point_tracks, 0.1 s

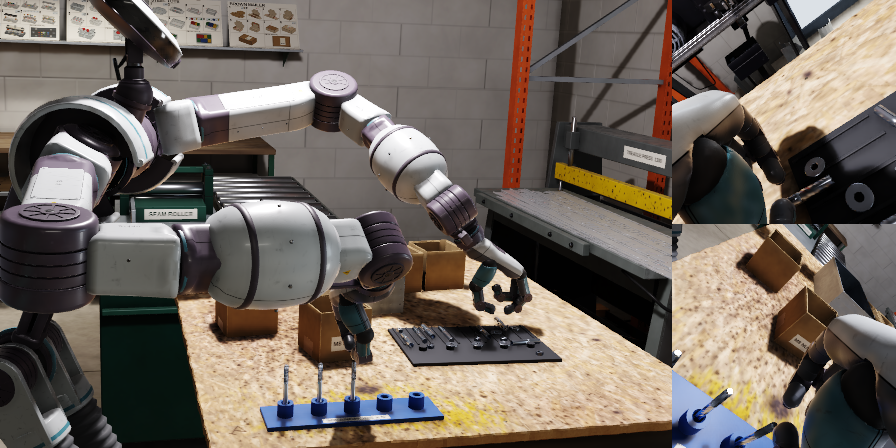R 33 210 1432, 10 93 34, -24 -31 92, 6, tips 24 40 133, 27 77 136, 9 54 93. L 350 193 1915, -5 98 21, -99 -1 -17, 7, tips 24 -38 133, 27 -77 134, 9 -54 92. Base. Camera 615, 4 -98 -21
0: (348.4, 285.9, 1.391)
1: (357.9, 357.4, 1.420)
2: (353.7, 350.4, 1.444)
3: (0.024, 0.040, 0.133)
4: (0.027, 0.077, 0.136)
5: (0.009, 0.054, 0.093)
10: (502.6, 258.8, 1.890)
11: (491.8, 312.9, 1.913)
12: (503.6, 312.8, 1.917)
13: (0.024, -0.038, 0.133)
14: (0.027, -0.077, 0.134)
15: (0.009, -0.054, 0.092)
base: (0.000, 0.000, 0.000)

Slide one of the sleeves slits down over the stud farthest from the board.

0: (348.5, 285.9, 1.391)
1: (358.0, 357.5, 1.420)
2: (353.8, 350.3, 1.444)
3: (0.024, 0.039, 0.133)
5: (0.009, 0.054, 0.092)
10: (503.0, 265.6, 1.892)
11: (492.1, 319.6, 1.914)
12: (504.4, 319.5, 1.919)
14: (0.027, -0.078, 0.135)
15: (0.009, -0.054, 0.093)
